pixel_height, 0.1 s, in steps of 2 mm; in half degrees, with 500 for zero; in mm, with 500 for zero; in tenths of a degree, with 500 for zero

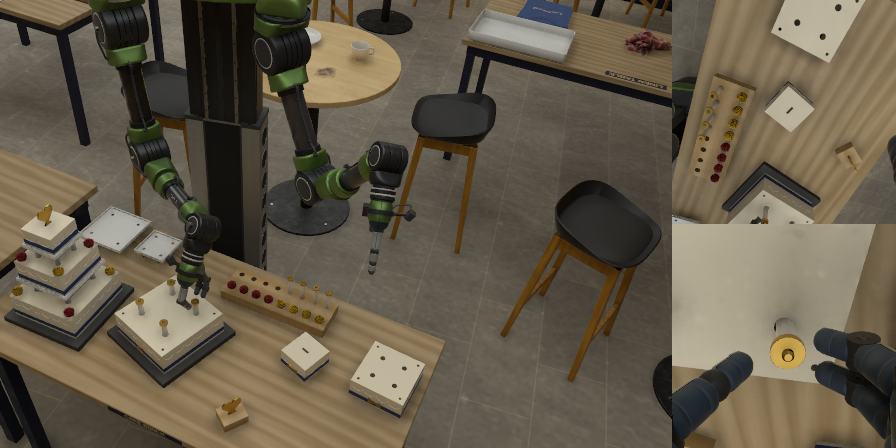R -301 1405 1242, 1 100 3, 45 -3 89, 38, tips 0 -28 145, 12 27 147, -12 27 146. L 179 1099 1170, 0 100 0, -13 0 -99, 126, tips 0 75 145, 12 -74 147, -12 -74 147. Base. Camera 2293, 5 66 75, 100 -7 0

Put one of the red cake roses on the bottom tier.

R202292452499496499501t500500500i500500500m500500500 L373246597500500500500 B500500500
